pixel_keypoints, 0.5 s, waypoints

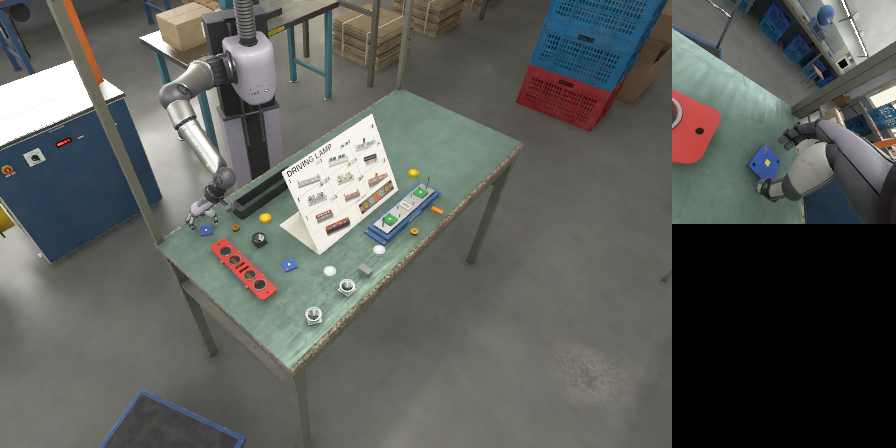R -437 4 1463, -2 68 74, -96 20 -21, 53, tips 12 7 104, 20 72 105, 5 72 105, -8 33 55. Base. Camera 1915, 1 -68 -74

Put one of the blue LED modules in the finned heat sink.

R362468511383502510358510509t500500500i500500500m500500500r500500500 B500500500
